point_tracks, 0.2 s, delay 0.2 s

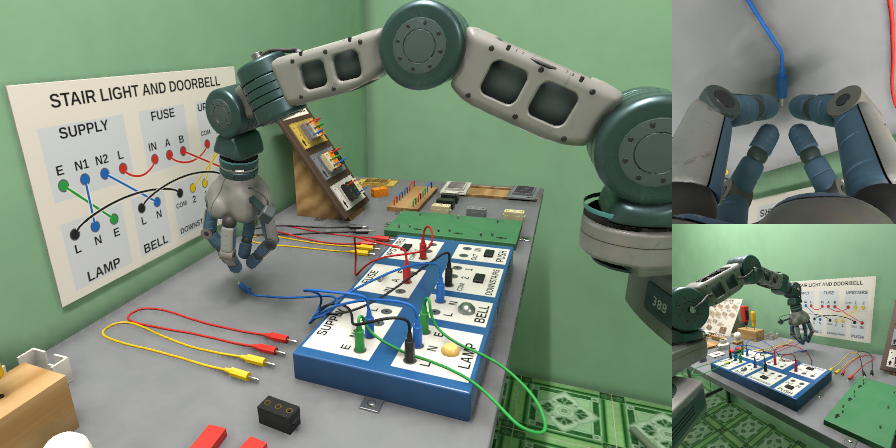R -165 56 857, -9 86 51, -98 -17 11, 21, tips 0 -20 158, 20 0 158, 0 20 158, -20 0 158. Base. Camera 396, -5 -94 -33
0: (238.4, 193.8, 0.796)
1: (250.5, 257.8, 0.855)
2: (227.7, 253.6, 0.860)
3: (0.000, -0.020, 0.158)
4: (0.020, 0.000, 0.158)
5: (0.000, 0.020, 0.158)
6: (-0.020, 0.000, 0.158)
base: (0.000, 0.000, 0.000)

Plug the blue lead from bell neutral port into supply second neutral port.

0: (241.3, 209.2, 0.808)
1: (252.7, 271.2, 0.867)
2: (230.4, 267.4, 0.871)
3: (0.000, -0.020, 0.157)
4: (0.020, 0.000, 0.157)
5: (0.000, 0.019, 0.157)
6: (-0.020, 0.000, 0.157)
